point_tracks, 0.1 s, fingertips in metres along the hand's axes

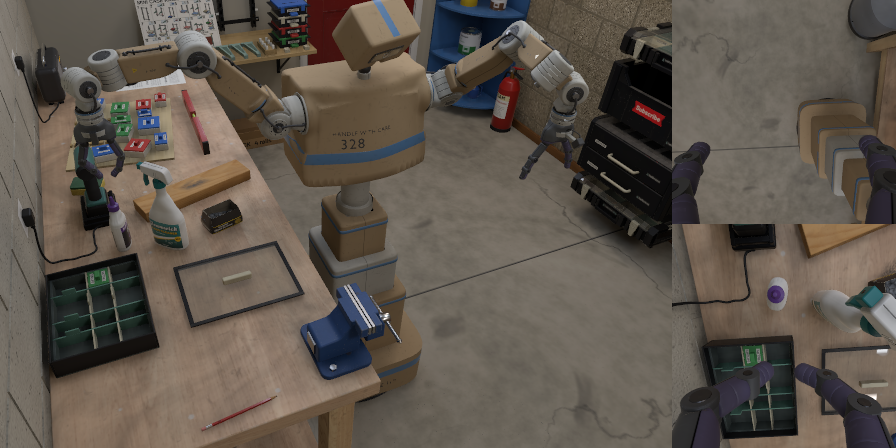R -578 -130 1392, -2 78 63, 95 -17 25, 17, tips 0 -17 146, 0 17 147. L 569 -149 1498, -2 77 63, -92 23 -31, 126, tips 0 75 146, 0 -74 147. Base. Camera 1965, 2 -78 -63
0: (93.2, 129.3, 1.316)
1: (97.4, 172.6, 1.387)
2: (113.1, 170.4, 1.396)
3 thumb: (0.000, -0.017, 0.146)
4 index: (0.000, 0.017, 0.147)
10: (557.4, 129.1, 1.422)
11: (523.2, 173.5, 1.475)
12: (566.5, 162.9, 1.521)
13 thumb: (0.000, 0.075, 0.146)
14 index: (0.000, -0.074, 0.147)
base: (0.000, 0.000, 0.000)

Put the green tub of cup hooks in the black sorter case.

0: (93.2, 129.6, 1.316)
1: (97.3, 172.9, 1.386)
2: (113.1, 170.6, 1.396)
10: (557.6, 129.4, 1.422)
11: (523.3, 173.8, 1.475)
12: (566.6, 163.2, 1.521)
base: (-0.040, 0.008, 0.000)
